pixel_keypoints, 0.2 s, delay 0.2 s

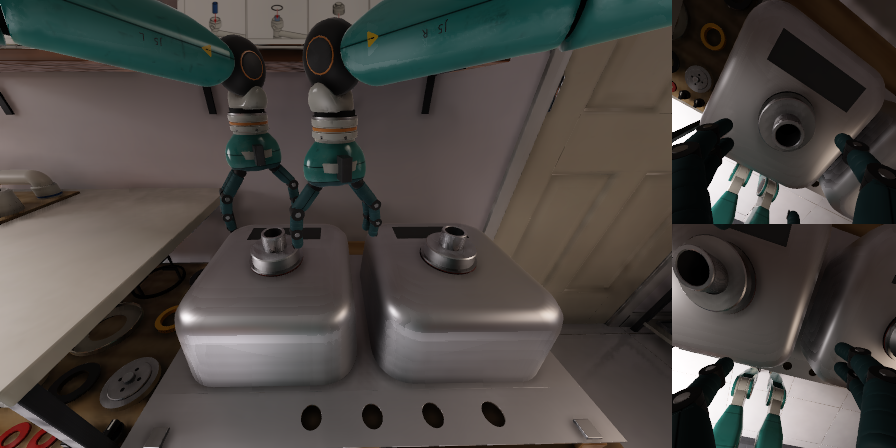R 0 14 375, 1 87 49, 94 -17 29, 111, tips 0 -65 146, 12 63 147, -12 64 146. L -140 -24 440, -1 87 50, 86 -25 44, 112, tips 0 65 146, 12 -64 147, -12 -64 147. Base. Head 0 30. Camera 268, 0 -87 -50

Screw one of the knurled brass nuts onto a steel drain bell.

R498403500458523498535501502t500500500i500500500m500500501 L417387500460470503390494497t500500500i500500500m500500500 B500515500
